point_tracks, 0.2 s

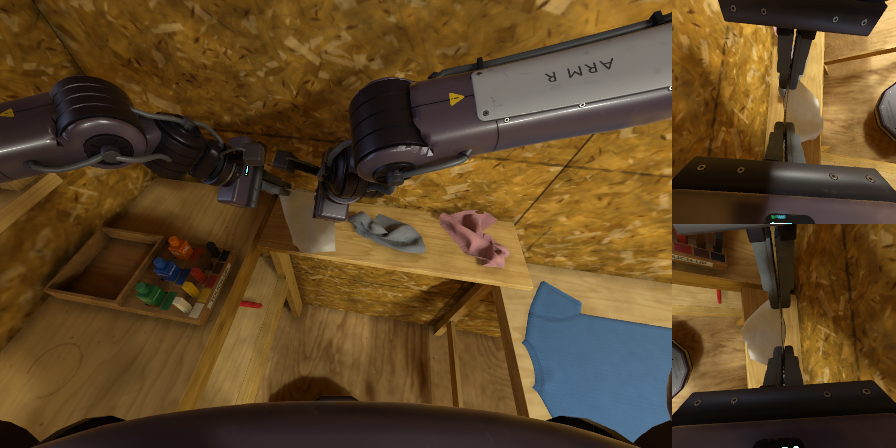R -31 -57 519, -29 4 96, 15 -99 9, 2. L -104 -70 521, 54 16 82, -15 98 -9, 2. Base. Head 0 52. Camera 1635, 0 -62 -79
0: (337.5, 182.5, 0.404)
1: (318.7, 199.4, 0.518)
2: (320.4, 188.4, 0.520)
10: (229.3, 167.4, 0.422)
11: (281.3, 193.2, 0.520)
12: (283.3, 182.3, 0.522)
base: (0.000, 0.000, 0.000)
head: (0.000, 0.900)

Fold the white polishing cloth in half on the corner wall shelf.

0: (336.1, 202.5, 0.406)
1: (318.6, 210.7, 0.521)
2: (320.1, 200.5, 0.522)
10: (227.8, 186.3, 0.423)
11: (281.0, 204.1, 0.522)
12: (282.5, 194.1, 0.523)
head: (-0.001, 0.900)
